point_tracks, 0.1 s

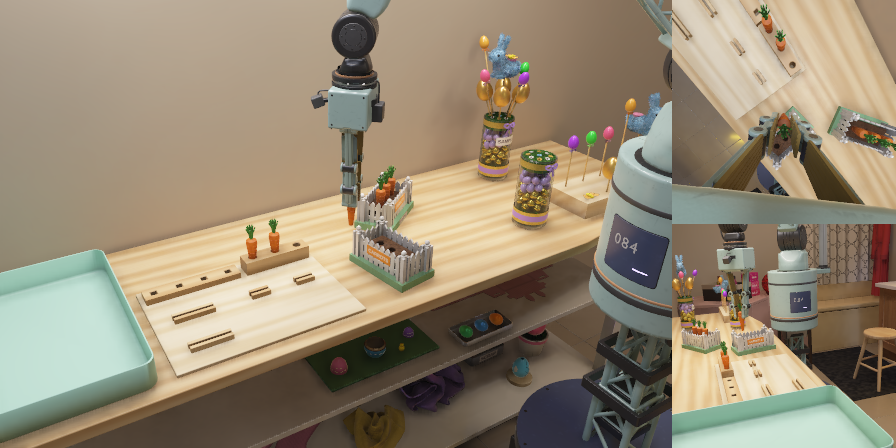R 33 -67 1357, -1 88 48, 23 -46 85, 23. Base. Camera 1543, 0 -88 -48
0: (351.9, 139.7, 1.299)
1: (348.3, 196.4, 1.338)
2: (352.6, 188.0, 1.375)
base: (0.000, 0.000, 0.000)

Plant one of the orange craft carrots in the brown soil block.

0: (367.0, 141.9, 1.291)
1: (362.7, 198.3, 1.333)
2: (369.2, 190.9, 1.364)
